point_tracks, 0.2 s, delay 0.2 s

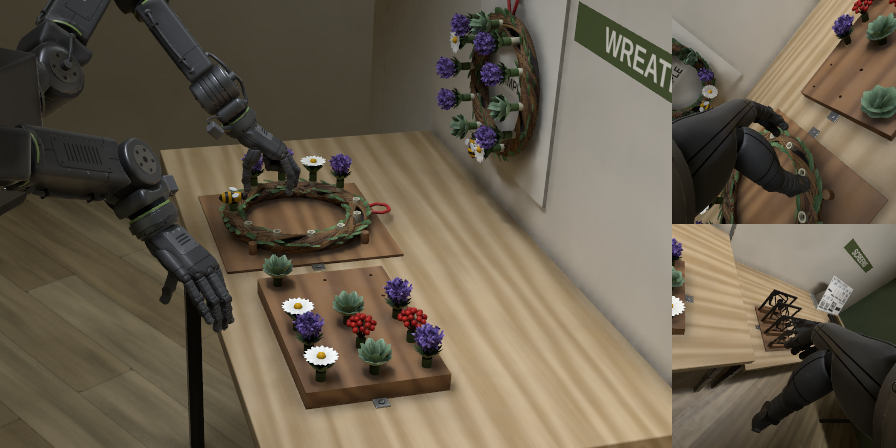R -184 110 1471, -3 90 44, 87 24 -43, 81, tips 13 -10 103, 18 89 104, 3 90 105, -11 90 102, -24 88 86. L -122 -66 2021, -4 90 43, -100 -4 -1, 61, tips 13 -2 104, 20 -76 105, 5 -76 105, -8 -34 55, -17 -33 50. Base. Camera 957, 3 -90 -44
0: (192.9, 224.7, 1.419)
1: (164.2, 296.3, 1.493)
2: (226.4, 317.5, 1.450)
3: (0.013, -0.010, 0.103)
4: (0.018, 0.089, 0.104)
5: (0.003, 0.090, 0.105)
6: (-0.011, 0.090, 0.102)
7: (-0.024, 0.088, 0.086)
10: (268.4, 123.7, 1.969)
11: (245.0, 185.4, 2.020)
12: (290.2, 187.1, 2.021)
13: (0.013, -0.002, 0.104)
14: (0.020, -0.076, 0.105)
15: (0.005, -0.076, 0.105)
16: (-0.008, -0.034, 0.055)
17: (-0.017, -0.033, 0.050)
base: (0.000, 0.000, 0.000)

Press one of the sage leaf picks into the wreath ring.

0: (193.2, 225.1, 1.419)
1: (164.4, 296.6, 1.493)
2: (226.7, 317.8, 1.450)
10: (275.9, 160.7, 1.880)
11: (252.0, 225.8, 1.927)
12: (299.0, 224.1, 1.938)
15: (0.005, -0.077, 0.105)
16: (-0.008, -0.033, 0.055)
